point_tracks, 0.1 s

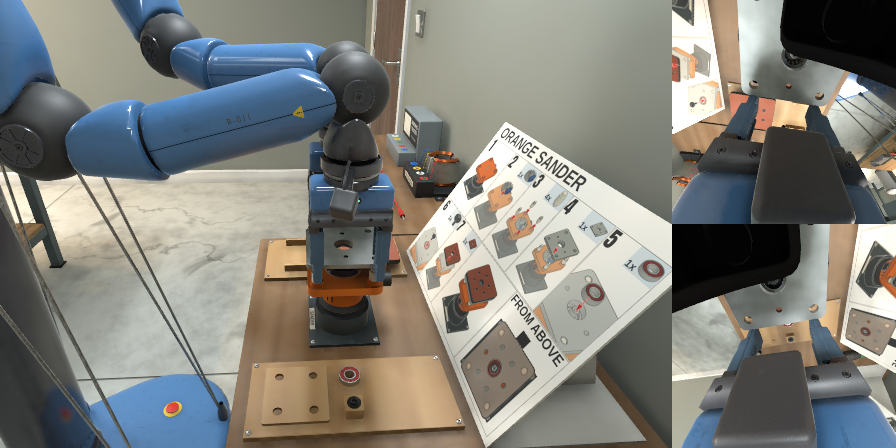R 16 58 542, -1 89 46, 100 -2 7, 68. L 7 -4 658, -3 87 49, -100 1 -7, 68. Base. Camera 443, 2 -88 -47
0: (350.1, 181.2, 0.487)
1: (313.0, 269.0, 0.539)
2: (381.3, 267.0, 0.545)
10: (341.7, 147.1, 0.599)
11: (311.0, 221.0, 0.655)
12: (367.1, 220.3, 0.661)
base: (0.000, 0.000, 0.000)

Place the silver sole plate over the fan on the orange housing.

0: (350.0, 179.9, 0.489)
1: (312.9, 266.6, 0.543)
2: (380.7, 264.7, 0.549)
10: (342.0, 146.7, 0.595)
11: (311.7, 222.0, 0.648)
12: (368.2, 220.9, 0.655)
